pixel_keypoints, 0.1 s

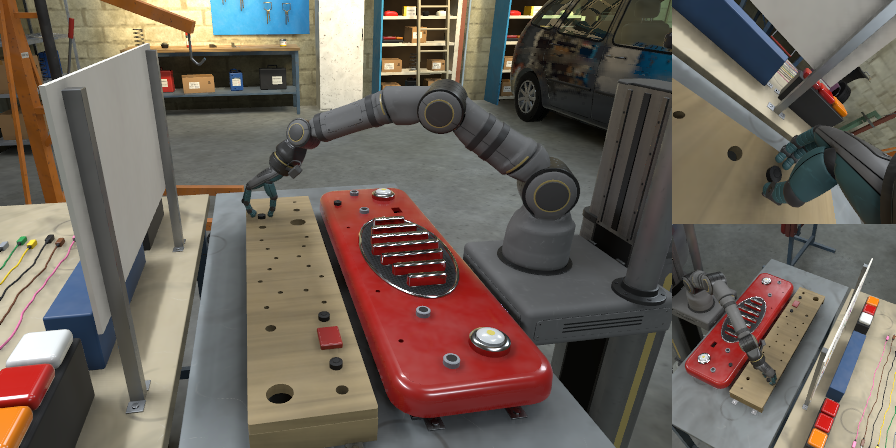R -177 -28 1176, 0 91 41, -100 -4 8, 28, tips 13 19 105, 18 59 105, 4 60 106. Base. Camera 1374, 0 -91 -41

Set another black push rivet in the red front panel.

R422412502437484501414483502t500500500i500500500m500500500 B500500500
